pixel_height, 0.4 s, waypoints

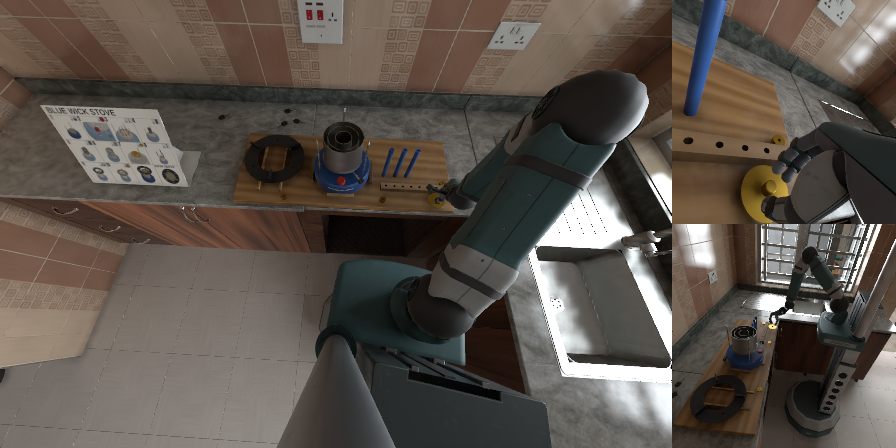R 403 760 432, -9 99 8, 63 0 78, 26, tips 15 26 124, 24 67 125, 7 68 125. Base. Head 12 67. Camera 831, 0 92 39, 100 0 0

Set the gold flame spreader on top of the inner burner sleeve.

R438198054500499500499t500500500i500500500 B500500500
